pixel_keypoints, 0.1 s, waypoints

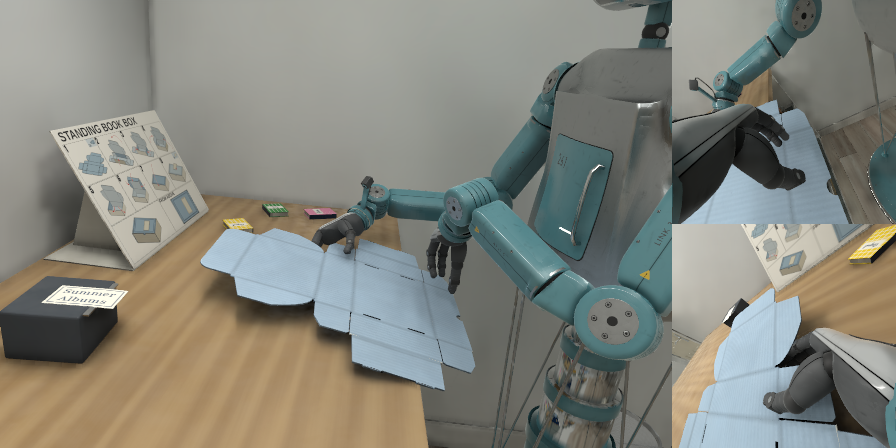R -7 62 1068, 0 53 -85, -95 26 16, 47, tips 15 16 124, 21 78 125, 4 78 125. L 218 108 986, 0 93 36, 19 35 -92, 51, tips 15 -14 125, 21 -80 125, 4 -81 126. Base. Camera 439, 8 -94 -32

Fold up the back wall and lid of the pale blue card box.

R496498500510536500482546499t500500500i500500500m500500500 L613496495611597485595567501t500510500i500490500m500491500 B500500500
